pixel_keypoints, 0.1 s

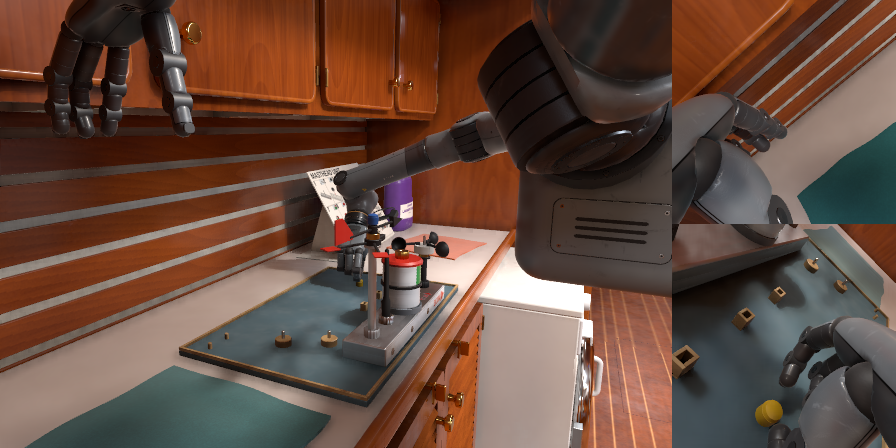R 50 136 1174, -1 99 14, -29 13 -95, 18, tips 17 23 108, 26 70 109, 6 44 75, -13 40 67. L -182 -93 436, 0 98 20, 87 10 -49, 96, tips 17 13 122, 29 -106 123, 6 -107 125, -18 -107 121. Base. Camera 390, -1 -98 -20

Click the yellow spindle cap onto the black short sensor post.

R521517502521586499518592505t500505500i499495500m500500500r500500499 L289140500 B500500500
